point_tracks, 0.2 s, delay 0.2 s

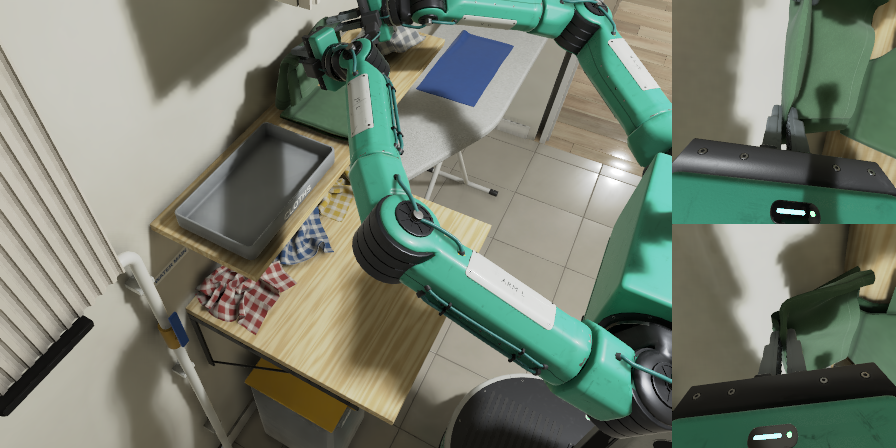R -5 -437 1183, -92 8 39, 32 74 59, 7. L -75 -347 1110, -60 -32 73, 32 74 60, 7. Base. Camera 1110, -1 -64 -77
0: (384.8, 10.2, 1.136)
1: (330.5, 17.2, 1.175)
2: (334.5, 29.0, 1.191)
10: (333.6, 59.8, 1.022)
11: (300.6, 59.6, 1.118)
12: (295.9, 47.6, 1.102)
base: (0.000, 0.000, 0.000)

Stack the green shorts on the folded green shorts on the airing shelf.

0: (393.9, 31.6, 1.159)
1: (340.4, 37.5, 1.198)
2: (343.7, 47.6, 1.213)
10: (344.7, 81.9, 1.045)
11: (310.8, 78.7, 1.139)
12: (306.8, 68.4, 1.124)
